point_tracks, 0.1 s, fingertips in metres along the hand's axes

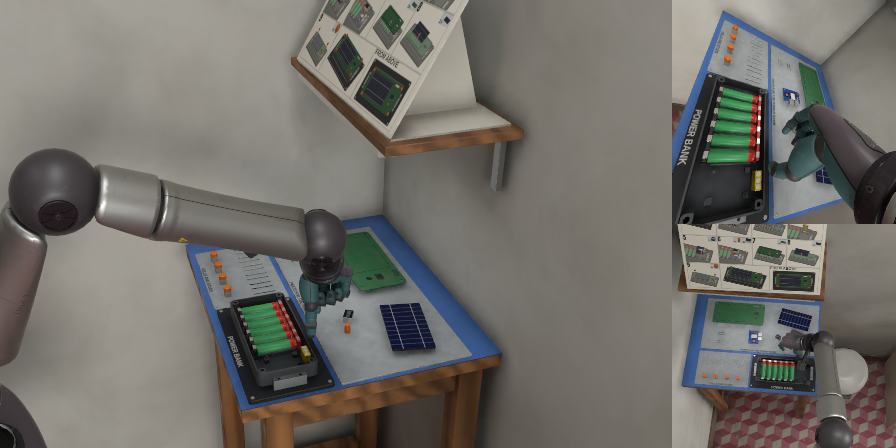R -35 151 1247, -5 89 45, 11 -45 89, 33, tips 15 13 125, 15 78 126, 6 43 74, -10 40 66, -22 39 60. Base. Camera 771, 0 -89 -47
0: (316.3, 251.6, 1.192)
1: (311.3, 325.2, 1.223)
2: (315.8, 307.2, 1.270)
3 thumb: (0.015, 0.013, 0.125)
4 index: (0.015, 0.078, 0.126)
5 middle: (0.006, 0.043, 0.074)
6 ring: (-0.010, 0.040, 0.066)
7 little: (-0.022, 0.039, 0.060)
base: (0.000, 0.000, 0.000)

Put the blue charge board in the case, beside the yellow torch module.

0: (320.6, 237.8, 1.231)
1: (312.2, 307.7, 1.268)
2: (326.5, 292.7, 1.308)
3 thumb: (0.015, 0.015, 0.125)
4 index: (0.015, 0.075, 0.125)
7 little: (-0.021, 0.039, 0.060)
